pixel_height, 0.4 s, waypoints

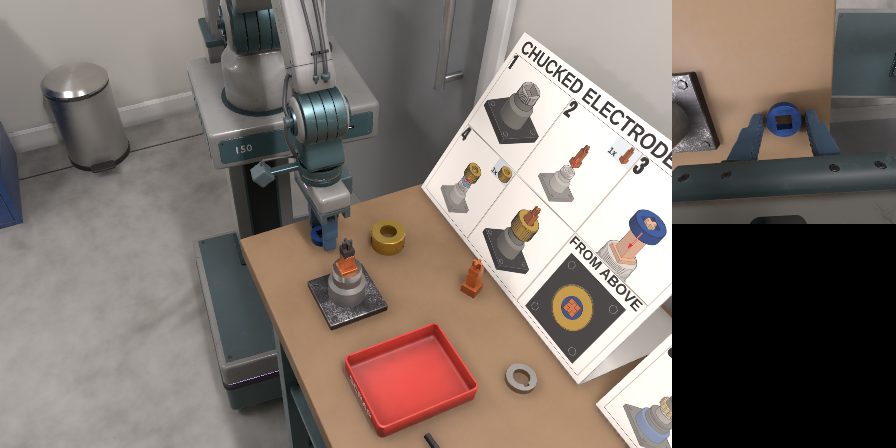R -25 696 673, 0 100 0, -40 0 92, 46. Base. Camera 712, 0 71 70, 100 1 0

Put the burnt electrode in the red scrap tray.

R322229020500500500513 B500500500
